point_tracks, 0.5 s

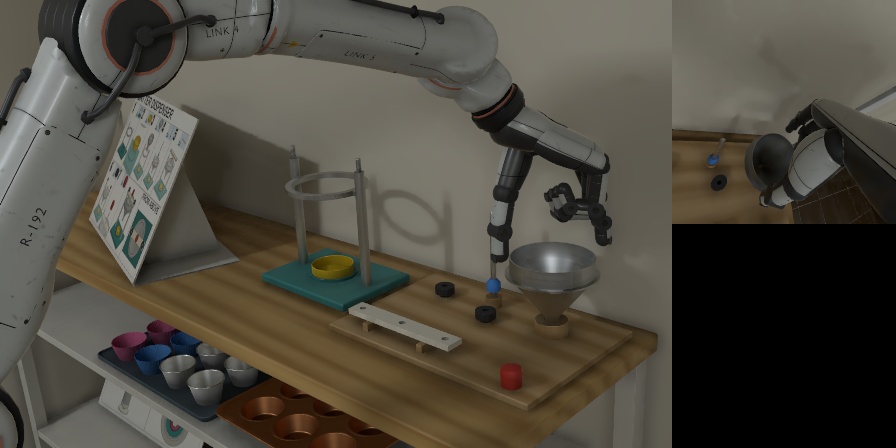R 281 21 1083, 8 94 32, 97 -14 18, 84, tips 21 -5 177, 21 139 178, 9 62 105, -14 57 94, -30 56 85. Camera 539, -8 -94 -33
0: (552.1, 148.9, 1.044)
1: (513.9, 244.8, 1.074)
2: (588.6, 233.1, 1.092)
3: (0.021, -0.005, 0.177)
4: (0.021, 0.139, 0.178)
5: (0.009, 0.062, 0.105)
6: (-0.014, 0.057, 0.094)
7: (-0.030, 0.056, 0.085)

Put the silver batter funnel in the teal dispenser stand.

0: (552.3, 166.5, 1.051)
1: (516.1, 261.0, 1.081)
2: (587.0, 249.5, 1.099)
3: (0.021, 0.000, 0.177)
4: (0.021, 0.135, 0.178)
